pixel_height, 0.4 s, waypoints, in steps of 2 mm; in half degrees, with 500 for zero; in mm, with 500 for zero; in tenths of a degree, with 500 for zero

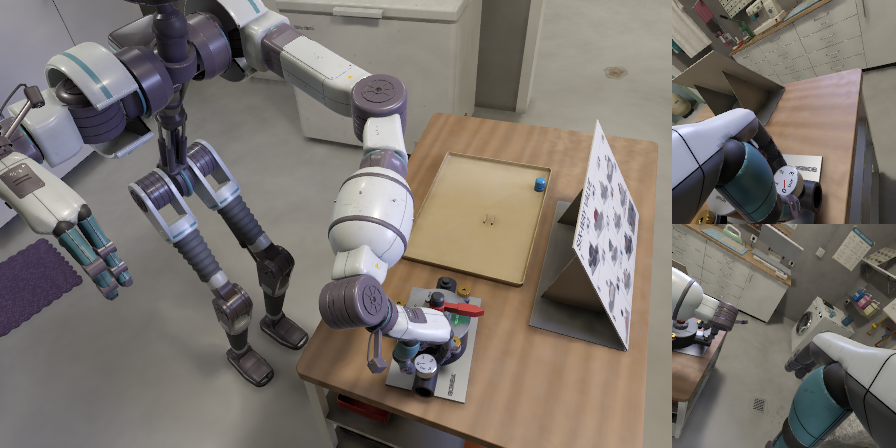R -409 502 491, 0 100 0, 77 0 -64, 119, tips 21 -14 152, 30 130 154, 6 130 155. L 64 892 525, 0 100 1, -95 1 -31, 23, tips 21 -28 153, 23 -86 155, 9 -56 78. Base. Camera 1795, -8 69 72, 99 12 0

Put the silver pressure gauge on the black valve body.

R089257647 L425362451500565501485t502488498i502512498m500500500 B500500500
